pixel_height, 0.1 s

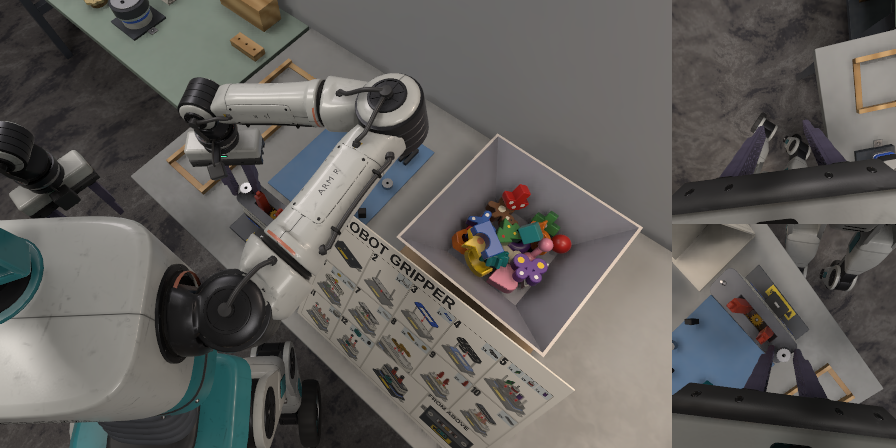R -239 779 454, 0 100 0, -100 0 0, 35. L -537 781 390, 0 100 0, 73 0 69, 70. Base. Camera 900, -6 90 42, 100 7 0

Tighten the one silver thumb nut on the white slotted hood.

R245186122500445500500 L099219119 B500500500
